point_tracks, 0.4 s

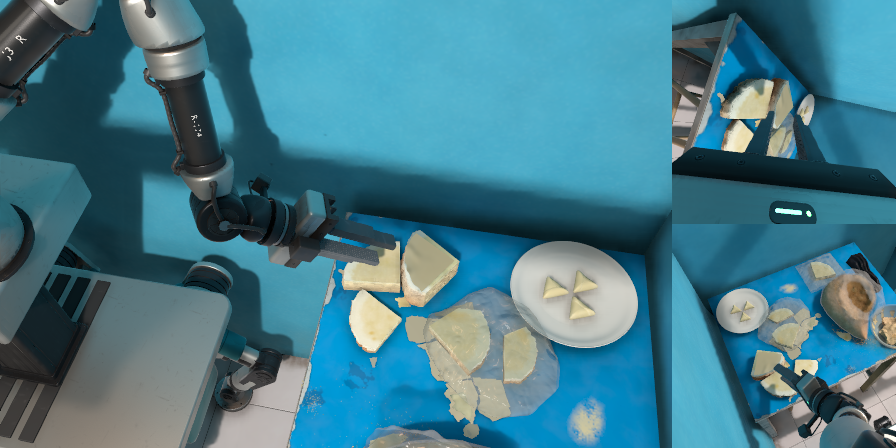R 68 40 1017, 84 22 49, 52 -57 -64, 36. Camera 939, -4 -59 -80
0: (312.8, 232.1, 0.958)
1: (368.2, 257.8, 1.034)
2: (388.1, 238.8, 0.999)

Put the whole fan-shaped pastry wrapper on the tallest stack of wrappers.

0: (288.9, 224.2, 0.933)
1: (347.4, 251.2, 1.010)
2: (367.1, 231.4, 0.975)
